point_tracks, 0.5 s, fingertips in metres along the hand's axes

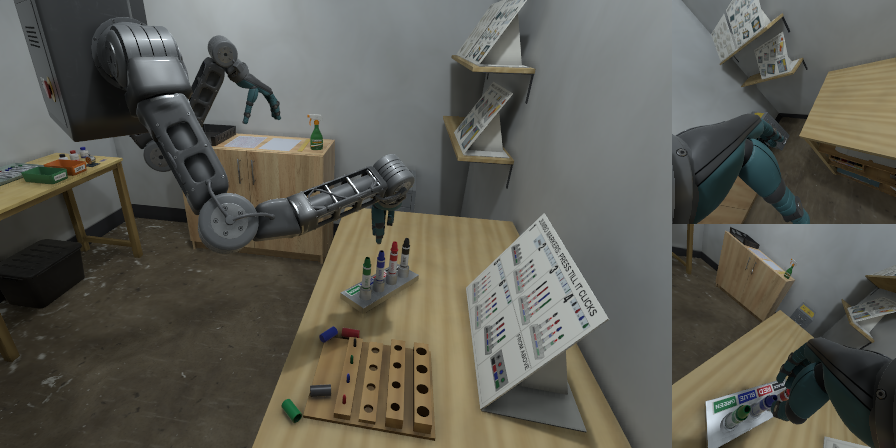R 110 28 997, -1 90 44, 8 -44 89, 27, tips 15 26 124, 24 68 125, 6 68 125, -10 40 66. L -235 -337 1227, -2 90 44, -76 28 -59, 96, tips 15 12 123, 21 -106 124, 4 -106 125, -13 -107 122. Camera 669, 2 -90 -44
0: (380.5, 190.5, 0.944)
1: (377.9, 238.2, 0.976)
2: (377.5, 229.7, 1.018)
3 thumb: (0.015, 0.026, 0.124)
4 index: (0.024, 0.068, 0.125)
5 middle: (0.006, 0.068, 0.125)
6 ring: (-0.010, 0.040, 0.066)
10: (258.5, 76.9, 1.174)
11: (244.7, 119.2, 1.193)
12: (276.5, 115.0, 1.262)
13 thumb: (0.015, 0.012, 0.123)
14 index: (0.021, -0.106, 0.124)
15 middle: (0.004, -0.106, 0.125)
16 ring: (-0.013, -0.107, 0.122)

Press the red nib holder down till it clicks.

0: (400.7, 188.8, 0.995)
1: (398.9, 234.2, 1.027)
2: (394.8, 226.3, 1.069)
6 ring: (-0.010, 0.040, 0.065)
10: (258.5, 76.9, 1.174)
11: (244.8, 119.2, 1.193)
12: (276.5, 115.0, 1.262)
